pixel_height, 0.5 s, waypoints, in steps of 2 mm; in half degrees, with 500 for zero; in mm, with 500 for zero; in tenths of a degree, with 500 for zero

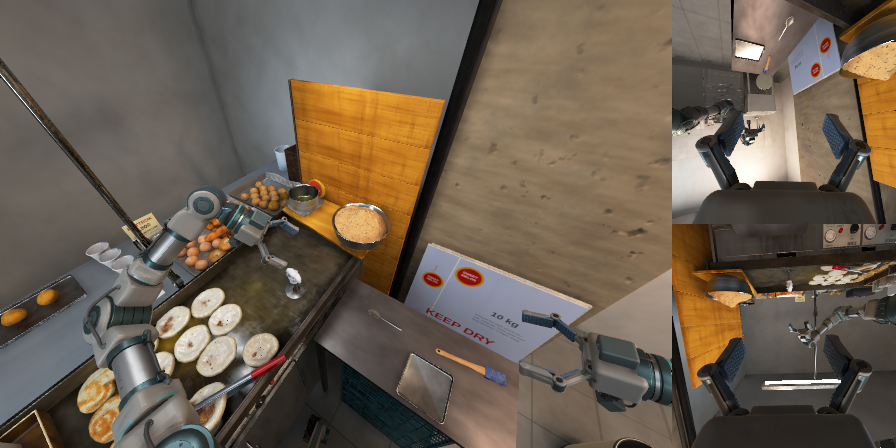R 342 440 167, -76 40 51, -56 -1 -83, 96. L -115 437 389, 77 64 -5, 15 -11 98, 96. Base. Camera 1592, 0 67 74, 100 0 0

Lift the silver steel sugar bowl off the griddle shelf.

R509334575498497543500 L291245566516499487497 B500500500
